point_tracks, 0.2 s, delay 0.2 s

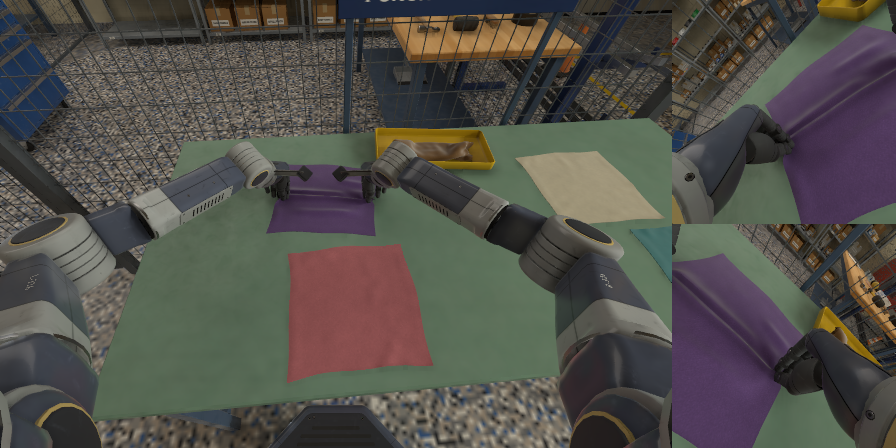R 85 -76 797, 0 60 80, -11 -79 60, 0, tips 15 37 125, 20 50 126, 3 48 125, -13 47 122, -28 49 109. L -139 -76 796, 0 60 80, -10 80 -59, 0, tips 13 -45 125, 22 -48 125, 1 -53 127, -12 -47 122, -27 -49 110. Base. Head 0 52. Camera 1451, 0 -61 -79
0: (371.1, 160.0, 0.701)
1: (367.4, 197.4, 0.791)
2: (366.1, 191.8, 0.803)
3: (0.015, 0.037, 0.125)
4: (0.020, 0.050, 0.126)
5: (0.003, 0.048, 0.125)
6: (-0.013, 0.047, 0.122)
7: (-0.028, 0.049, 0.109)
10: (275.5, 159.8, 0.700)
11: (282.1, 197.2, 0.790)
12: (283.6, 191.6, 0.802)
13: (0.013, -0.045, 0.125)
14: (0.022, -0.048, 0.125)
15: (0.001, -0.053, 0.127)
16: (-0.012, -0.047, 0.122)
17: (-0.027, -0.049, 0.110)
base: (0.000, 0.000, 0.000)
head: (-0.001, 0.909)

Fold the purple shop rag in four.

0: (373.1, 150.4, 0.679)
1: (369.2, 190.0, 0.769)
2: (367.8, 184.4, 0.781)
3: (0.019, 0.069, 0.109)
4: (0.019, 0.031, 0.116)
5: (0.005, 0.041, 0.120)
6: (-0.012, 0.047, 0.121)
10: (272.7, 150.5, 0.679)
11: (279.9, 190.0, 0.769)
12: (281.5, 184.4, 0.781)
13: (0.019, -0.077, 0.109)
14: (0.019, -0.030, 0.116)
15: (0.005, -0.040, 0.121)
